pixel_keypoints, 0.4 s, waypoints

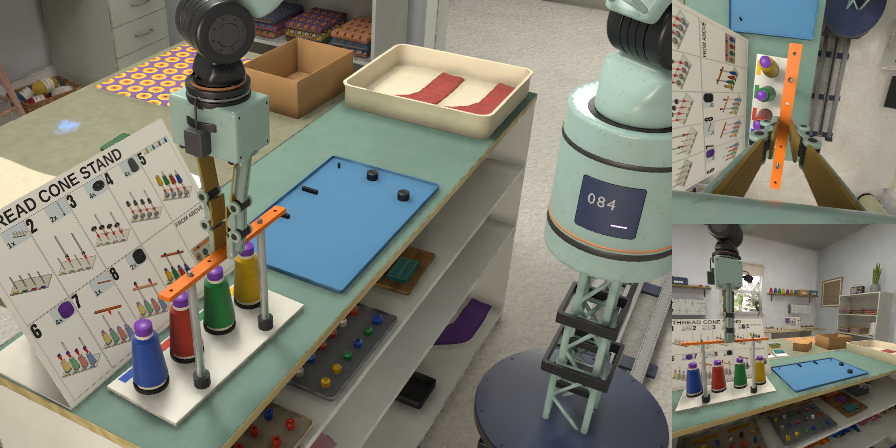R -169 22 1228, -3 84 54, 85 30 -43, 21. Base. Camera 931, 1 -84 -54

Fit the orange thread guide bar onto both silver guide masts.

R385420500381516501398527501 B500500500
